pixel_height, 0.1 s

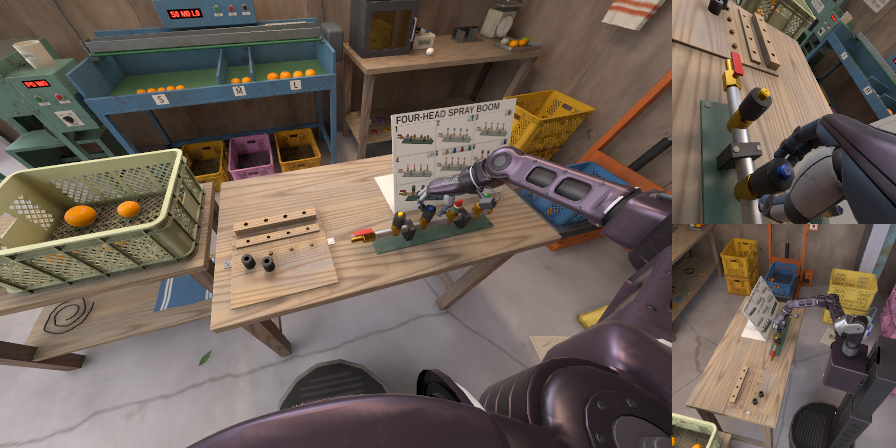R 261 464 410, 1 100 -1, -87 1 50, 34, tips 12 16 105, 20 63 105, 5 63 105, -8 34 55, -18 33 48. Base. Head -9 52. Camera 568, 0 79 61, 100 0 0

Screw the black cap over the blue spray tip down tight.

R430209103500445501491t500504500i500495500m500495500r500500500l501499502 B500500500
